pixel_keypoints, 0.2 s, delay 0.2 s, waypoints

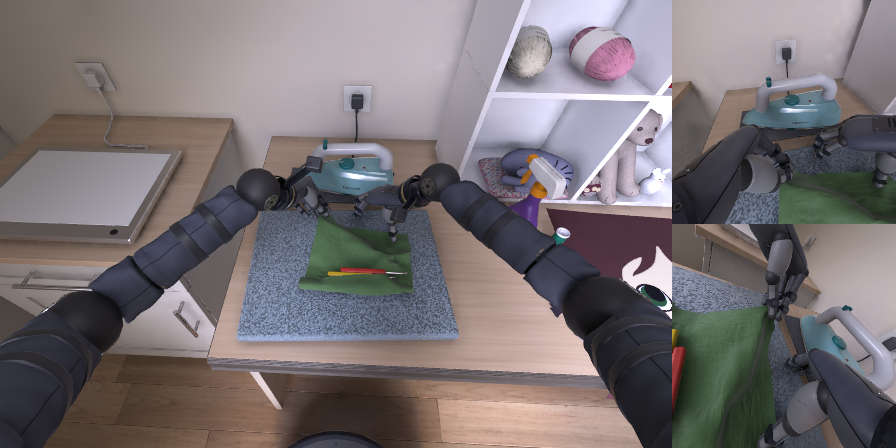R 96 3 781, -6 65 75, -75 -53 40, 96, tips 15 -11 124, 21 104 125, 4 104 125, -12 105 121, -28 103 103. L -26 -31 738, 54 55 64, 10 71 -70, 0, tips 14 -43 125, 20 -52 126, 4 -49 126, -13 -47 122, -28 -49 109. Base. Head 0 50. Camera 1378, 0 -64 -77

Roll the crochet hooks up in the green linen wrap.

R548446500558518503522483498t500500500i500500500m500500500r500500500l500499500 L455428499t502483493i499513495m500506497l500500500 B500500500 E500499
